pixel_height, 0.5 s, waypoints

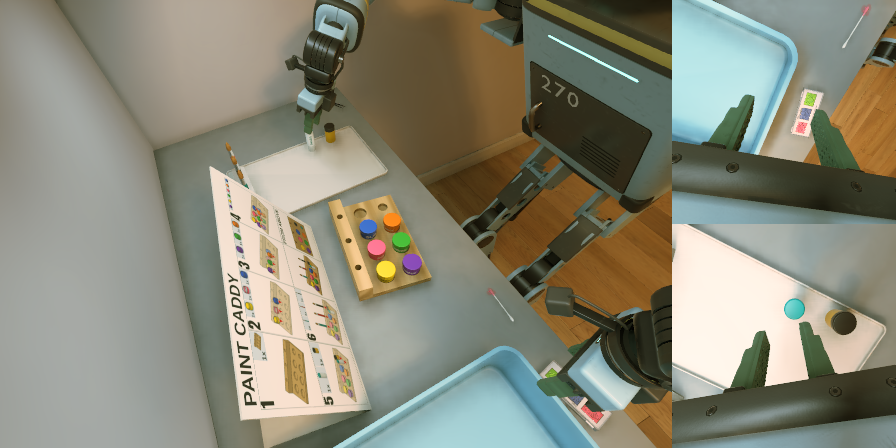R -111 571 753, -25 96 12, 44 1 90, 32. L 266 511 116, -8 99 11, 80 0 60, 60. Base. Camera 683, -7 80 59, 100 8 0

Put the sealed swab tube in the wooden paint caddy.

R306118113502500500500 L563369169499500499500 B501499500
